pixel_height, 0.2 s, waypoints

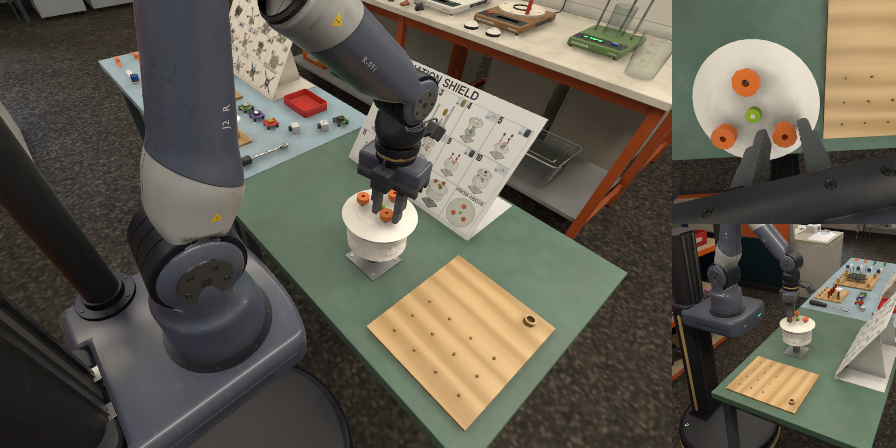R 100 462 476, 0 100 0, 80 0 -61, 31. Base. Camera 644, 1 72 69, 100 -2 0

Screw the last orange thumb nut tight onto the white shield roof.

R386211182500474500506 B500500500
